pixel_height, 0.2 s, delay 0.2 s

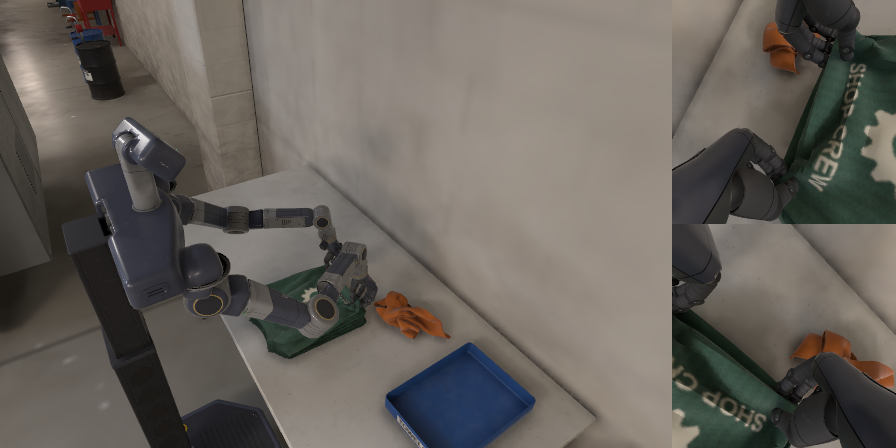R 60 1148 1125, -33 91 -24, 75 41 53, 3, tips 17 41 123, 25 59 126, 4 59 125, -13 54 122, -27 54 110. L -35 1149 1283, -40 92 0, -92 -40 2, 0, tips 21 -45 122, 17 -62 126, 4 -57 124, -13 -54 122, -28 -55 109. Base. Camera 1231, 0 59 81, 100 1 0

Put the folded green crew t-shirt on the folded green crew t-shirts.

R355299084502500498511t498489501i496503499m501504499r500510499l500508500 L329269083500500498515t493516502i503499499m500494501r500490500l500491500 B500500500
